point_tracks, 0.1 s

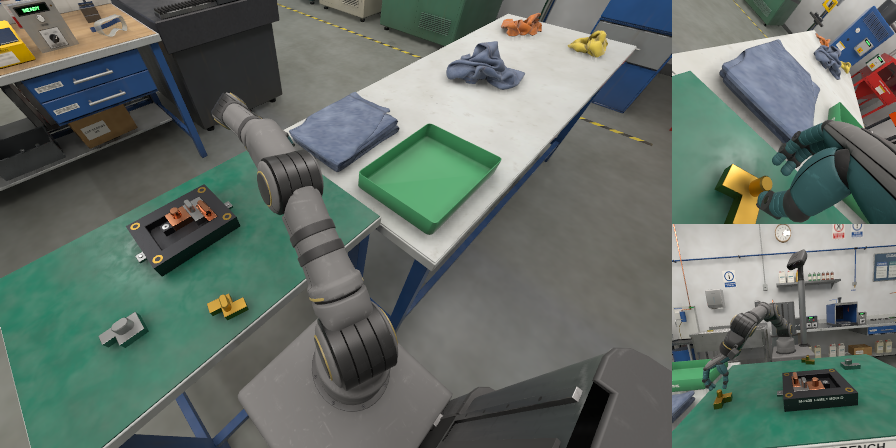R -165 -199 837, 0 61 79, 76 -51 40, 28, tips 13 19 105, 20 60 105, 5 59 105. Base. Camera 599, 0 -61 -79
0: (271.7, 118.2, 0.742)
1: (271.9, 158.6, 0.827)
2: (285.7, 151.7, 0.846)
3: (0.013, 0.019, 0.105)
4: (0.020, 0.060, 0.105)
5: (0.005, 0.059, 0.105)
base: (0.000, 0.000, 0.000)

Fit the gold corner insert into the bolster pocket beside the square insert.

0: (273.6, 125.0, 0.759)
1: (273.8, 164.0, 0.844)
2: (286.8, 157.3, 0.863)
3: (0.013, 0.021, 0.105)
4: (0.020, 0.059, 0.105)
5: (0.005, 0.058, 0.105)
